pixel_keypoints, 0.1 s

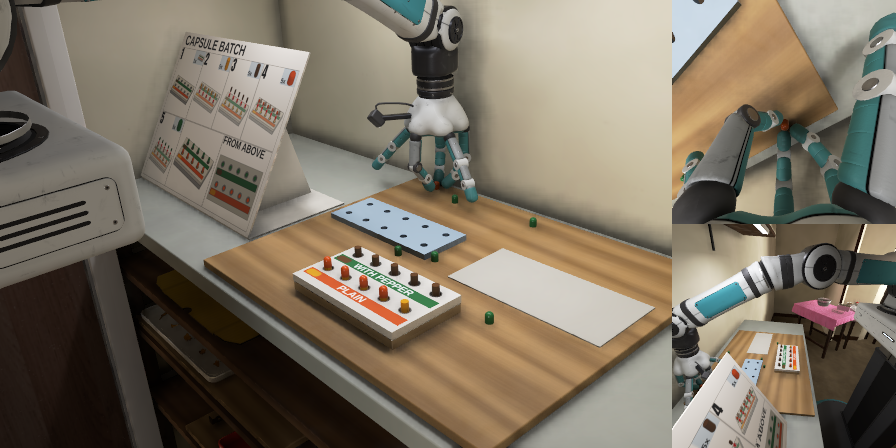R 172 -74 1149, 8 91 41, 79 -31 53, 15, tips 0 -15 146, 112 -36 130, 9 13 145, -9 12 146, -111 -36 130. Base. Camera 451, -8 -91 -41

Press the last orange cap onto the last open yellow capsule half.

R598334500593439502605433499t500503500i501500499m498498501r502497500l500500499 B500500500
